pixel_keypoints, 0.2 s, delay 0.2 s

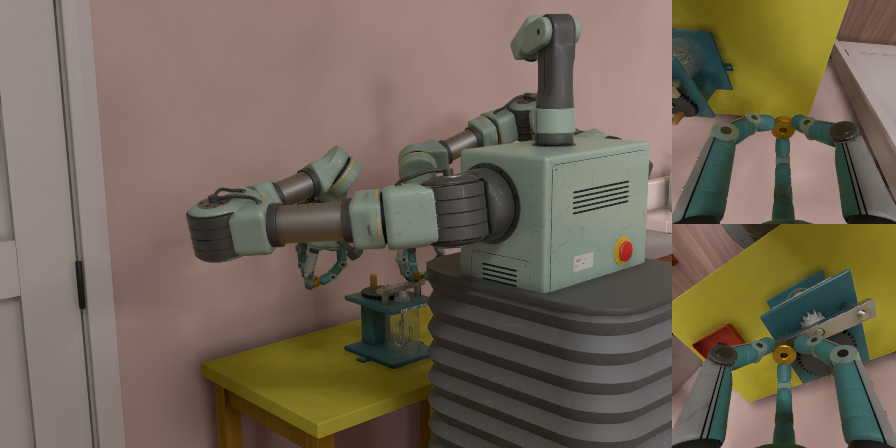R 178 107 1873, 2 98 20, -95 -5 32, 26, tips 0 -20 147, 19 11 146, -19 11 146. L -44 105 1667, -18 84 51, -32 44 -84, 22, tips 0 18 146, 16 -11 146, -15 -11 146. Base. Camera 661, -3 -98 -20

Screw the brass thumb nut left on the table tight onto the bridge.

R580491500586573502574571499t500511495i488493494m511493494 L487502500474584504479574496t500493497i488505494m512504494 B500500500
